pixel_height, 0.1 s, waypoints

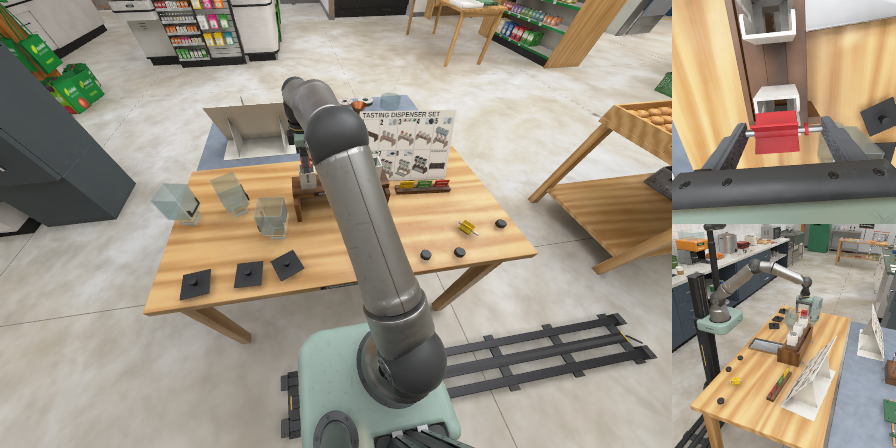R -107 495 649, 1 100 0, 16 0 -99, 83. Base. Camera 741, 0 80 60, 100 0 0

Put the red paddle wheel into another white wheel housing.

R305167217500500500490
